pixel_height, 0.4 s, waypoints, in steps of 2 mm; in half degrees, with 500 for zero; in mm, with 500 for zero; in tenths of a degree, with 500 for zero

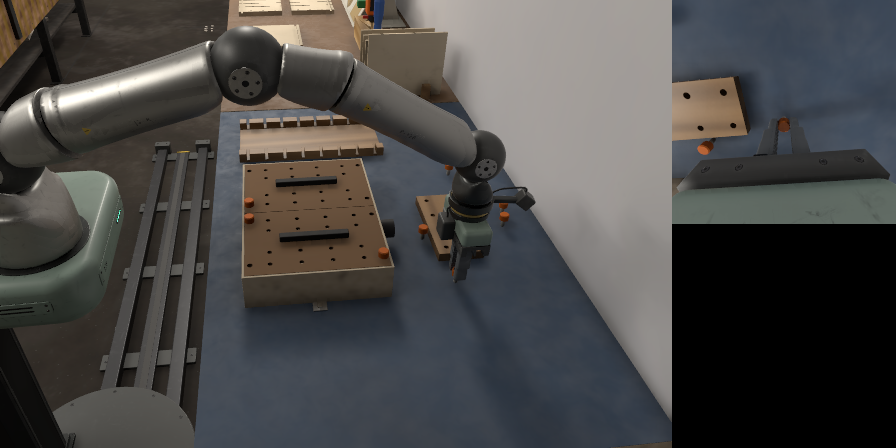R 218 666 754, 0 100 0, 12 0 -99, 16. Base. Camera 1458, 1 60 80, 100 -1 0

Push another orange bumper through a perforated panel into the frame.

R460254412500500500484
